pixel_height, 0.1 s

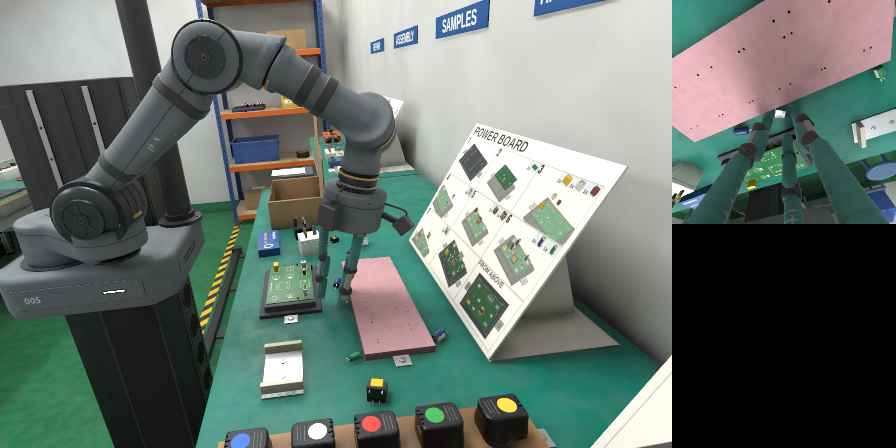R -27 369 611, -23 97 3, 39 12 -92, 35. Base. Camera 396, -3 36 93, 100 7 0

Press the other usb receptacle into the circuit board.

R335296020500500500500 B500500500
